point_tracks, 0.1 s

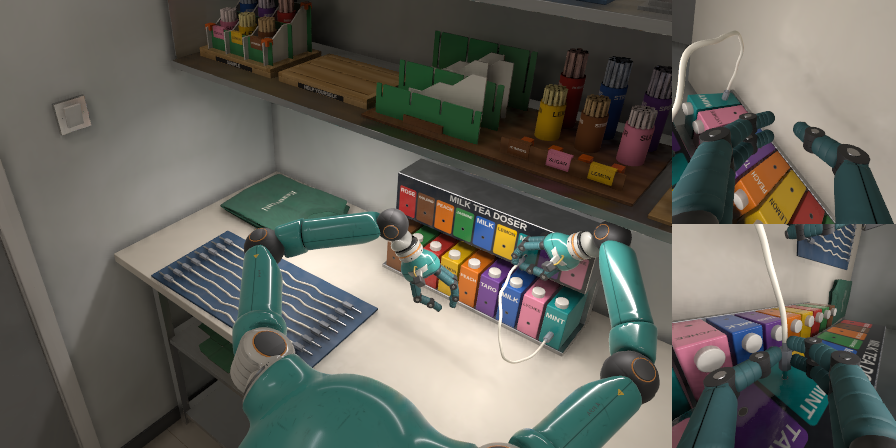R 436 90 1411, -53 27 80, -55 -83 -9, 5, tips 0 -11 143, 12 11 146, -12 13 146. L 252 183 1406, 55 77 32, -82 42 38, 20, tips 0 19 146, 12 -18 147, -12 -18 146. Base. Camera 1060, 0 -83 -55
0: (564.0, 249.5, 1.315)
1: (523.8, 266.0, 1.412)
2: (518.2, 257.0, 1.410)
3: (0.000, -0.011, 0.143)
4: (0.012, 0.011, 0.146)
5: (-0.012, 0.013, 0.146)
10: (417.2, 262.6, 1.367)
11: (435.4, 304.5, 1.413)
12: (450.7, 298.0, 1.398)
13: (0.000, 0.019, 0.146)
14: (0.012, -0.018, 0.147)
15: (-0.012, -0.018, 0.146)
base: (0.000, 0.000, 0.000)

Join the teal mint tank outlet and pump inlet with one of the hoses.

0: (567.4, 248.0, 1.324)
1: (527.1, 263.1, 1.422)
2: (522.7, 256.1, 1.421)
3: (0.000, 0.025, 0.116)
4: (0.012, -0.020, 0.127)
5: (-0.012, -0.020, 0.127)
10: (417.2, 262.6, 1.368)
11: (435.5, 304.4, 1.414)
12: (450.7, 298.0, 1.399)
14: (0.012, -0.019, 0.147)
